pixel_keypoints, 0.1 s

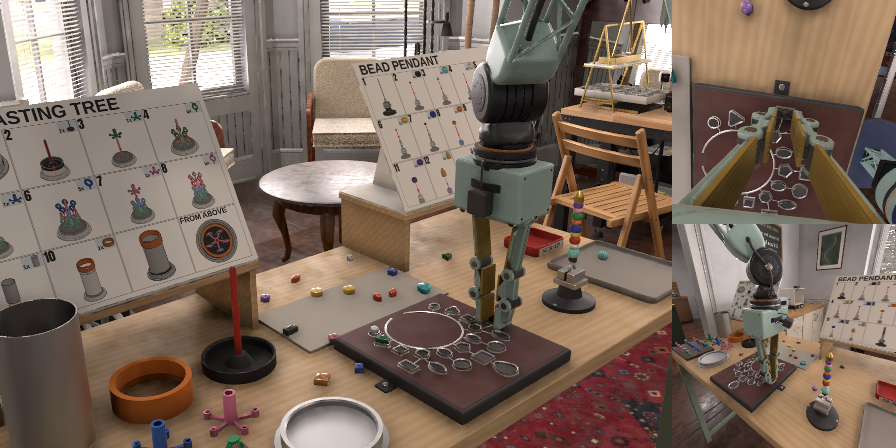R 247 133 1109, 2 94 34, 65 25 -72, 22. Base. Camera 559, -2 -94 -34

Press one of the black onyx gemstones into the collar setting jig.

R660527503647628500664639506 B500500500
